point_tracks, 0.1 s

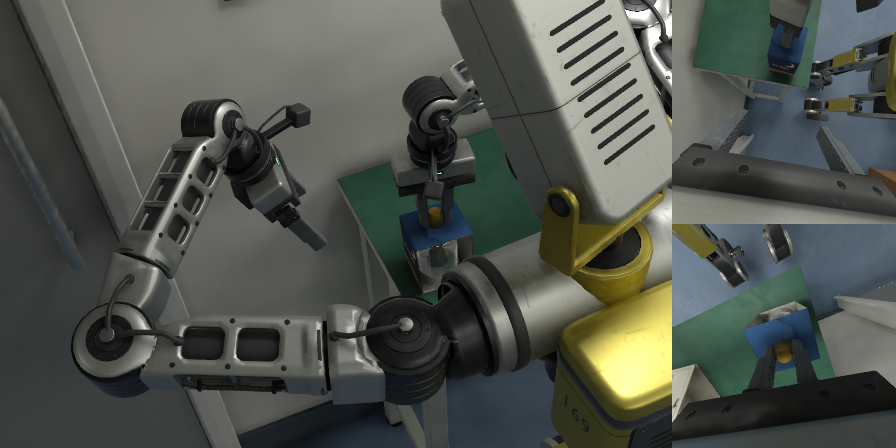R 149 -13 1249, 11 69 71, -98 20 -4, 24. L -41 -13 1141, 50 50 70, 29 66 -69, 96. Base. Camera 1024, -12 -69 -71
0: (431.7, 154.2, 1.163)
1: (448.3, 211.2, 1.250)
2: (419.8, 217.0, 1.248)
10: (254.9, 165.3, 1.057)
11: (316.7, 242.5, 1.101)
12: (293.9, 186.7, 1.181)
base: (0.000, 0.000, 0.000)

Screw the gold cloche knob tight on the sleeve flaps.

0: (431.8, 156.4, 1.166)
1: (446.7, 217.8, 1.246)
2: (422.0, 214.1, 1.257)
10: (254.8, 165.3, 1.058)
11: (316.6, 242.6, 1.102)
12: (293.8, 186.6, 1.182)
